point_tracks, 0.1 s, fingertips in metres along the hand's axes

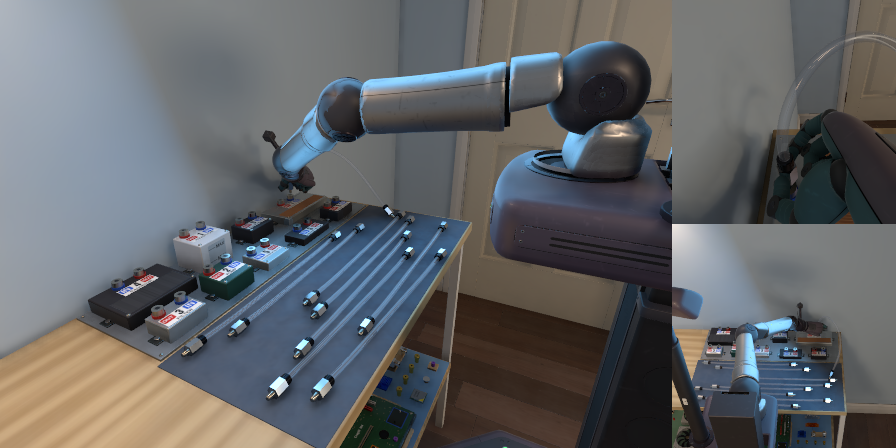R -143 -109 1219, -45 49 75, 67 -36 64, 6, tips 17 33 106, 18 61 108, 7 45 62, -10 44 55, -23 42 51. Base. Camera 451, -3 -91 -40
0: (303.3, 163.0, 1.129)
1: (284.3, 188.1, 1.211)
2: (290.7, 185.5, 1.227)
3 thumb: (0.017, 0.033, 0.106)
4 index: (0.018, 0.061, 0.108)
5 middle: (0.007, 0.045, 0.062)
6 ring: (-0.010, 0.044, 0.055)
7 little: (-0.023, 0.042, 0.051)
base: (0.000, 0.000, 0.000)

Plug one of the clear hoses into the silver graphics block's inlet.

0: (302.9, 163.6, 1.130)
1: (284.8, 188.3, 1.214)
2: (289.8, 186.2, 1.227)
3 thumb: (0.018, 0.043, 0.100)
4 index: (0.020, 0.050, 0.102)
5 middle: (0.007, 0.046, 0.061)
6 ring: (-0.011, 0.044, 0.055)
7 little: (-0.022, 0.042, 0.050)
